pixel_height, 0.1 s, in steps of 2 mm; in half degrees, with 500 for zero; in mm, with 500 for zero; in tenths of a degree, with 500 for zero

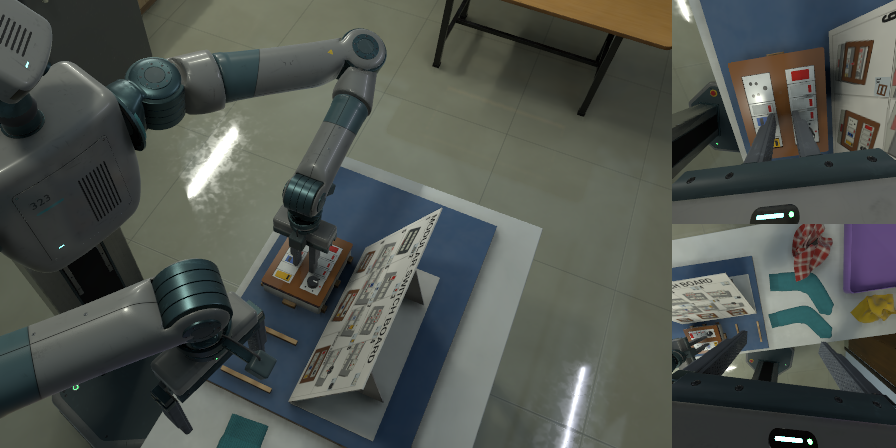R -133 854 302, 0 100 0, -65 0 -76, 128. L -33 1256 736, 0 100 0, 90 0 -43, 29. Base. Camera 2133, 2 83 56, 100 -3 0

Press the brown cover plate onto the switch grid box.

R221385639500500500500 L305262438500500500508 B500500500
